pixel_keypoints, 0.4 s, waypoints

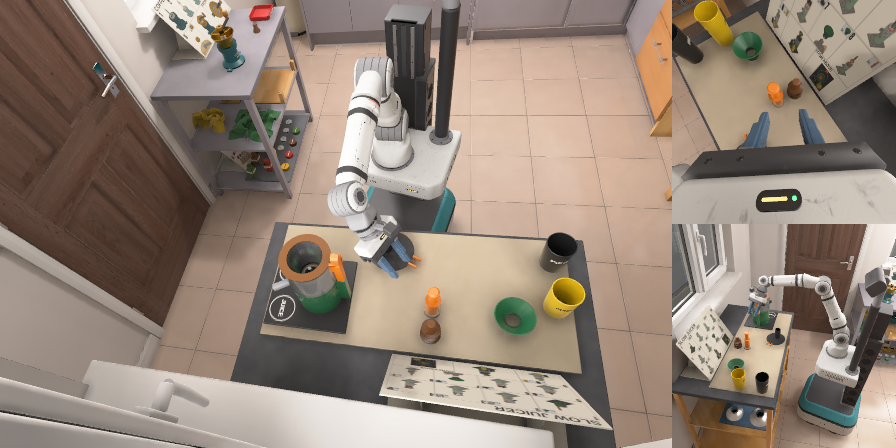R 153 101 1001, 57 69 44, -60 72 -35, 42. Camera 1153, -16 -53 -83

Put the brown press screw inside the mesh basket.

R561603543592623546584656542
